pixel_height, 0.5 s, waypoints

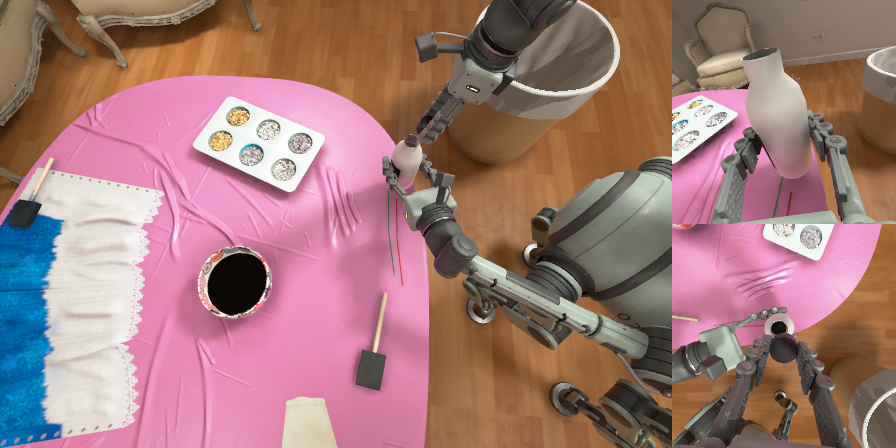R 145 496 360, -24 97 4, 30 4 95, 35. L 116 630 363, -24 32 92, 97 0 25, 54. Camera 732, -4 94 34, 100 4 0

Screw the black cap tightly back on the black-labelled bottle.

R430122237500500500489 L410157102501501500491
